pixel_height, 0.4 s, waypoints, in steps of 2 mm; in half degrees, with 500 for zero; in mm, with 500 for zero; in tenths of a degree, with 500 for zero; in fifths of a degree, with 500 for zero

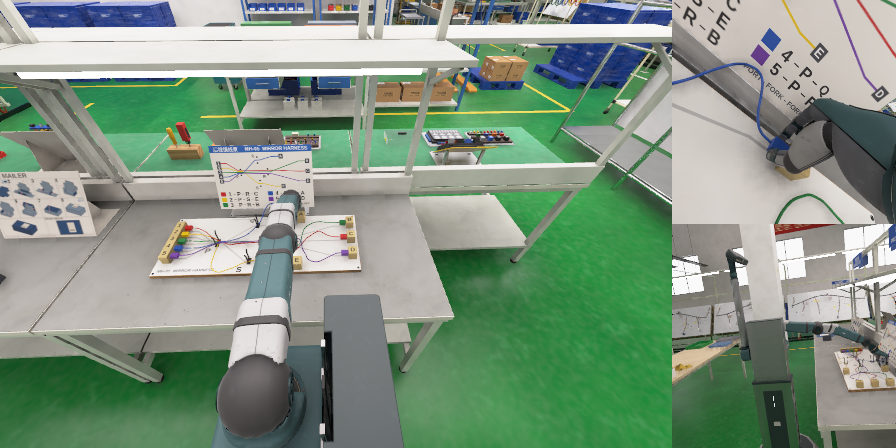R -202 842 873, -4 100 1, -2 -1 100, 8, tips 20 32 124, 17 64 126, 7 45 62. Base. Head -92 46. Camera 1709, 0 72 70, 100 0 0

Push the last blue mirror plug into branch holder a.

R293215434502500500530t497474500i499522499m500499506 E501500
